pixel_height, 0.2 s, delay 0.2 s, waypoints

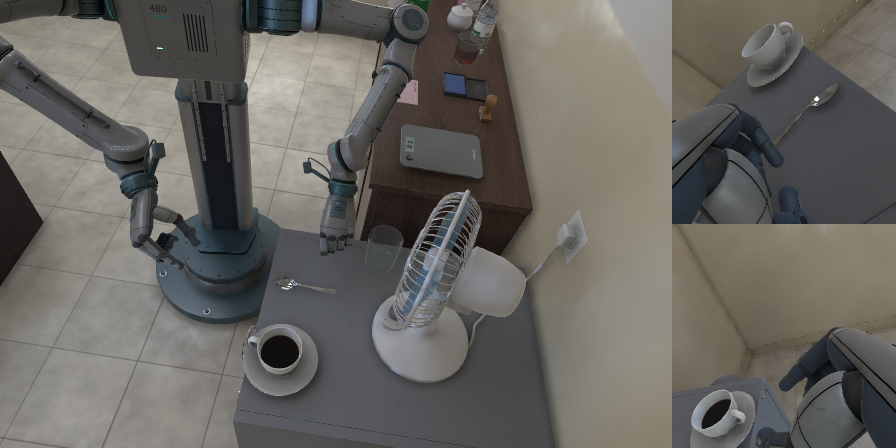R -203 727 499, 78 57 -25, -34 6 -94, 20, tips 14 21 122, 15 75 123, 6 36 87, -9 32 78, -18 32 70. L 72 875 642, 1 100 -1, 13 1 99, 7, tips 18 -29 104, 18 -66 105, 6 -36 86, -9 -31 79, -18 -32 70. Camera 922, 8 77 63, 99 -11 0

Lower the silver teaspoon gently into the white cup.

R184251195t500500500i500501500m500500499r500500500l500501499 L326247051500499501499t500500500i500500500m500500499r500500500l500500500
